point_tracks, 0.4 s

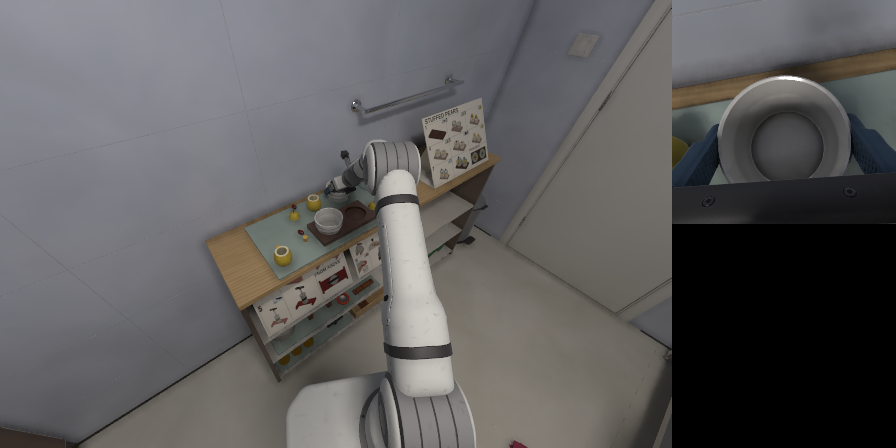R 8 -146 1068, -34 15 93, 86 -35 37, 98. Camera 1502, 0 -71 -70
0: (348.4, 178.2, 0.957)
1: (324.5, 191.6, 1.046)
2: (349.2, 183.0, 1.090)

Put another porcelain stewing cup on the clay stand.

0: (353.4, 169.5, 0.904)
1: (328.3, 184.4, 0.994)
2: (352.6, 175.8, 1.036)
